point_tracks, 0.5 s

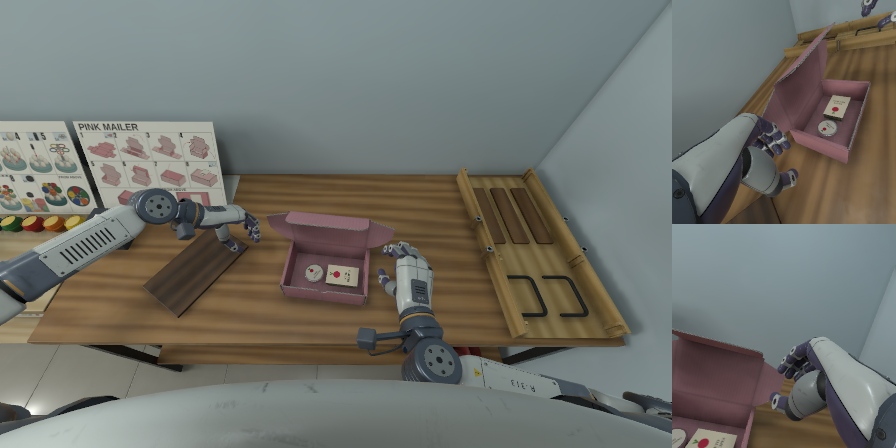R 105 83 575, -25 -14 96, 28 -96 -7, 28, tips 15 25 124, 21 69 125, 4 69 125, -13 69 122, -28 71 109. L -225 47 684, 23 70 67, -72 59 -36, 29, tips 15 -25 124, 21 -69 126, 4 -69 125, -13 -69 122, -27 -72 109. Base. Head 0 54. Camera 1527, 0 -58 -81
0: (414.6, 281.9, 0.460)
1: (381.1, 272.9, 0.577)
2: (387.7, 251.3, 0.574)
3: (0.015, 0.025, 0.124)
4: (0.021, 0.069, 0.125)
5: (0.004, 0.069, 0.125)
6: (-0.013, 0.069, 0.122)
7: (-0.028, 0.071, 0.109)
10: (221.7, 206.5, 0.603)
11: (237.7, 247.8, 0.675)
12: (254.2, 235.9, 0.693)
13: (0.015, -0.025, 0.124)
14: (0.021, -0.069, 0.126)
15: (0.004, -0.069, 0.125)
16: (-0.013, -0.069, 0.122)
17: (-0.027, -0.072, 0.109)
base: (0.000, 0.000, 0.000)
head: (-0.001, 0.951)

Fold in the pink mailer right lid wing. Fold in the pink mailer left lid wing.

0: (436.7, 263.7, 0.469)
1: (394.9, 265.3, 0.579)
2: (402.5, 244.4, 0.585)
5: (0.004, 0.068, 0.125)
10: (211.1, 200.1, 0.597)
11: (237.5, 241.6, 0.665)
12: (249.6, 226.5, 0.688)
13: (0.015, -0.026, 0.124)
14: (0.021, -0.069, 0.125)
16: (-0.013, -0.070, 0.122)
head: (-0.004, 0.950)
